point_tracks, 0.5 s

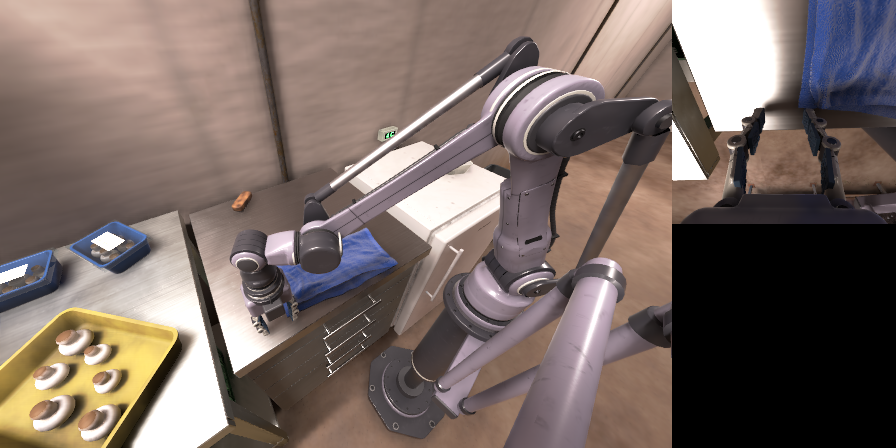R -126 211 492, -1 73 69, 86 -34 37, 52. Camera 521, 0 -73 -69
0: (266.4, 290.8, 0.410)
1: (261.5, 327.4, 0.479)
2: (292.8, 311.0, 0.506)

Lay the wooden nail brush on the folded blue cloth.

0: (276.5, 272.1, 0.415)
1: (270.3, 311.0, 0.484)
2: (300.9, 295.6, 0.511)
